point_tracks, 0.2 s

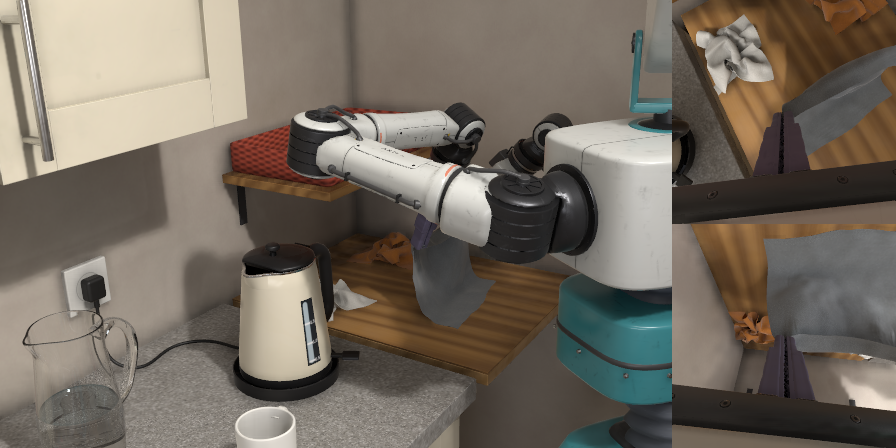R 274 -19 1600, -49 58 65, -63 27 -72, 2. L 158 31 1454, -20 75 62, 82 -22 53, 2. Base. Camera 672, -4 -94 -33
0: (504.6, 177.8, 1.522)
1: (470.4, 212.2, 1.608)
2: (465.0, 215.1, 1.592)
10: (437.3, 189.5, 1.379)
11: (423.6, 238.1, 1.460)
12: (414.6, 240.8, 1.448)
base: (0.000, 0.000, 0.000)

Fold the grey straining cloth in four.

0: (493.8, 180.8, 1.537)
1: (462.2, 216.0, 1.623)
2: (456.0, 219.2, 1.605)
10: (428.3, 195.5, 1.391)
11: (415.1, 242.5, 1.474)
12: (405.1, 245.5, 1.461)
